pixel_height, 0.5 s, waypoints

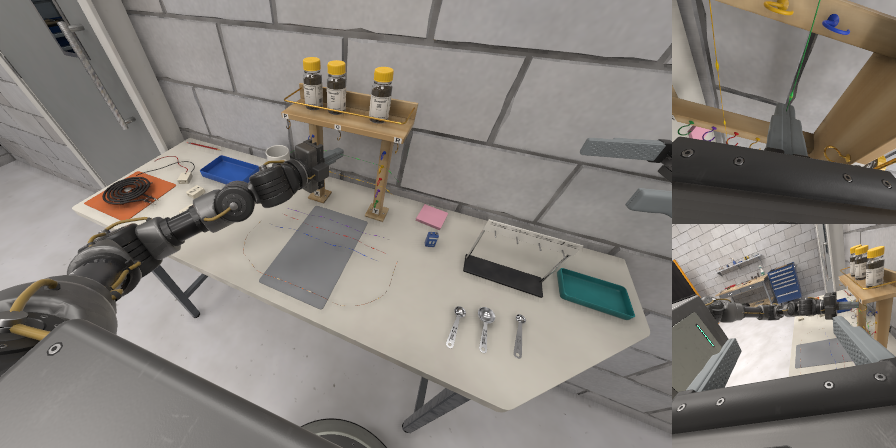R 311 169 243, -96 7 28, 29 9 95, 110. L 5 363 596, 68 6 73, 1 -100 7, 0. Camera 575, 0 72 69, 100 0 0

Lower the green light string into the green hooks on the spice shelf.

R618169406 L335155209
